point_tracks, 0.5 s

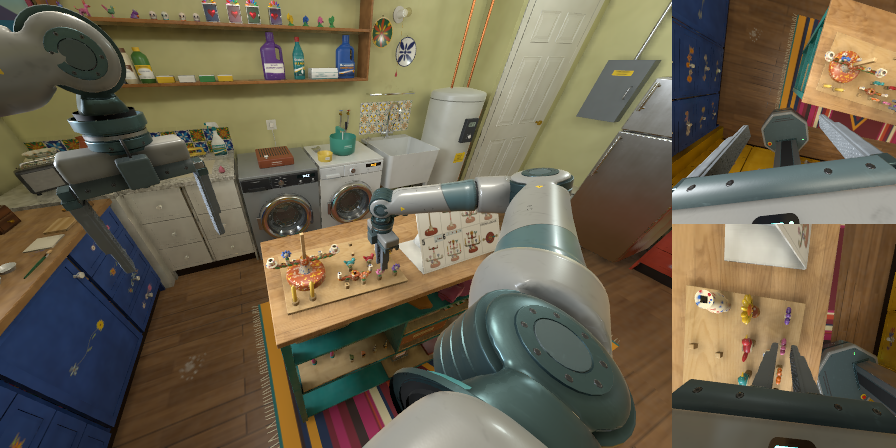R 164 141 803, 12 78 62, 31 56 -77, 23. L -273 33 386, 0 81 59, 73 -40 55, 128. Camera 684, 0 -81 -59
0: (381.1, 237.6, 0.729)
1: (378.1, 258.3, 0.820)
2: (383.7, 266.6, 0.787)
10: (140.9, 177.3, 0.315)
11: (219.9, 224.7, 0.427)
12: (122.3, 263.6, 0.345)

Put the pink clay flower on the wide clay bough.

0: (379.2, 246.7, 0.753)
1: (376.5, 265.8, 0.843)
2: (381.8, 274.2, 0.810)
